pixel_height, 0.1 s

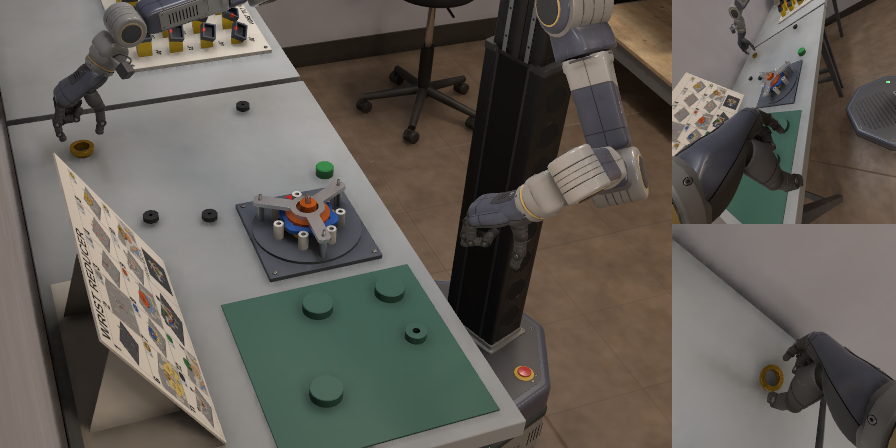R -463 1078 1607, 0 100 0, -92 0 -39, 37, tips 15 11 125, 15 82 126, 6 44 74, -10 40 66, -21 39 59. L 284 989 1176, -1 100 0, 83 0 -56, 50, tips 15 -2 125, 15 -90 125, 6 -44 74, -10 -41 66, -21 -39 60. Base. Camera 1125, 2 63 78, 100 -4 0

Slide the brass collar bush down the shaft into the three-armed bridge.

R080131046500500500501t500500500i500500500m500500500r500500500l500500500 L491252133500502500501t500500500i500500500m500500500l500500499 B500500500
